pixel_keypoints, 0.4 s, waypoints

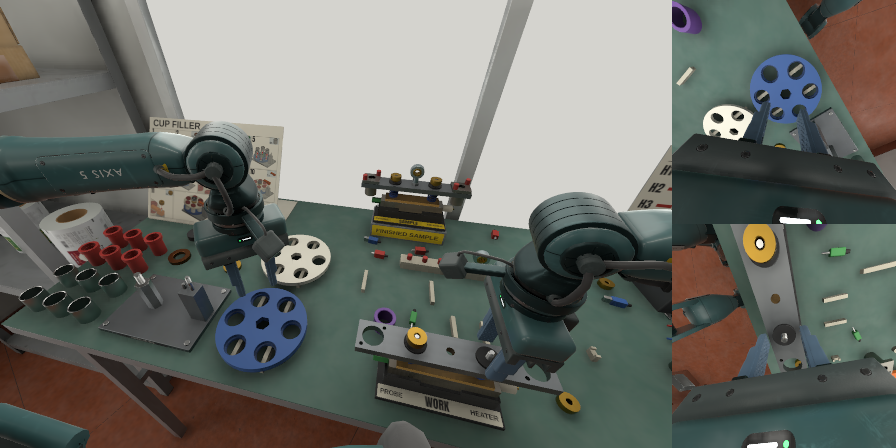R 213 175 363, 0 79 61, 22 -60 77, 44. L -126 91 418, 0 80 60, -90 27 -35, 38. Base. Camera 482, 0 -80 -60

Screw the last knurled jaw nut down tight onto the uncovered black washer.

R702590457665714464653646468 L403493500401594500438575499 B500500500
